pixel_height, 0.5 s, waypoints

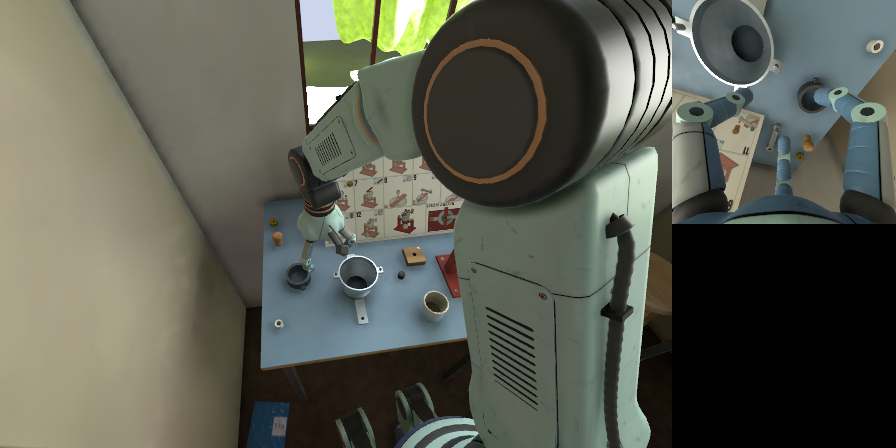R -31 556 381, 0 100 -1, -100 0 2, 77, tips 0 -47 147, 40 23 147, -40 23 146. Base. Camera 676, 0 77 64, 100 0 0

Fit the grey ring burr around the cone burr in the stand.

R295265062500487501501t500500500i500501500m499500500 B500500500
